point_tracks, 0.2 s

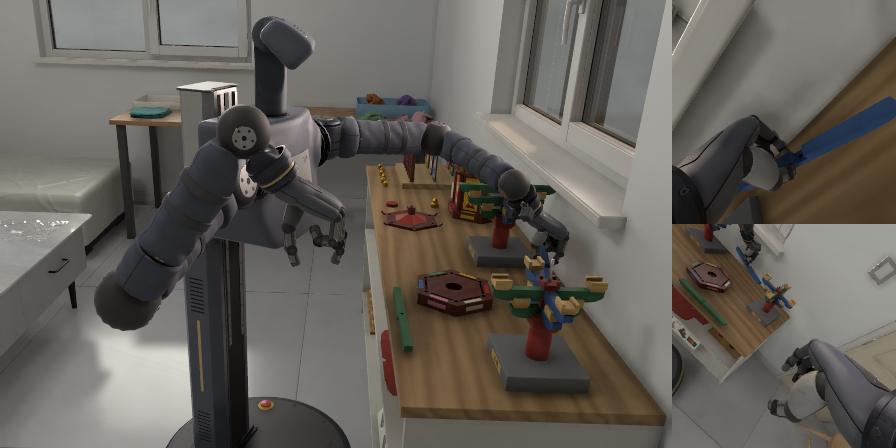R -30 49 900, -3 94 34, 98 -5 21, 29, tips 15 16 125, 15 77 126, 7 43 74, -10 40 66, -22 39 59. L 518 94 1460, 0 88 47, -99 -6 11, 6, tips 15 -30 124, 17 -57 126, 7 -44 67, -10 -40 59, -21 -40 54. Base. Camera 694, 3 -94 -35
0: (316.3, 179.1, 0.859)
1: (298.9, 256.5, 0.895)
2: (330.9, 254.6, 0.905)
3: (0.015, 0.016, 0.125)
4: (0.015, 0.077, 0.126)
5: (0.007, 0.043, 0.074)
6: (-0.010, 0.040, 0.066)
7: (-0.022, 0.039, 0.059)
10: (554.6, 217.8, 1.403)
11: (540.5, 260.8, 1.461)
12: (551.4, 261.5, 1.458)
13: (0.015, -0.030, 0.124)
14: (0.017, -0.057, 0.126)
15: (0.007, -0.044, 0.067)
16: (-0.010, -0.040, 0.059)
17: (-0.021, -0.040, 0.054)
base: (0.000, 0.000, 0.000)

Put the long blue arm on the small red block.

0: (316.2, 179.5, 0.859)
1: (298.9, 256.9, 0.895)
2: (330.8, 254.9, 0.905)
7: (-0.021, 0.040, 0.059)
10: (550.6, 200.4, 1.378)
11: (537.2, 245.0, 1.435)
12: (545.8, 245.6, 1.433)
13: (0.016, -0.044, 0.120)
14: (0.019, -0.042, 0.121)
15: (0.007, -0.044, 0.065)
16: (-0.010, -0.041, 0.058)
17: (-0.021, -0.041, 0.052)
